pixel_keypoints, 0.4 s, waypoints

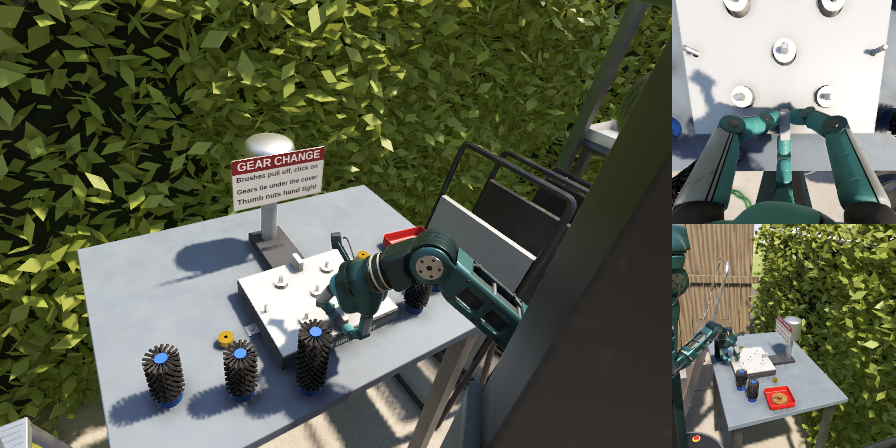R 8 168 749, -28 58 77, 96 19 20, 18, tips 0 -12 151, 12 7 152, -23 14 150. Base. Camera 624, 10 -82 -57

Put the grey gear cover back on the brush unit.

R524588500492631499514635501t500499500i501500500m499500500 B500500500
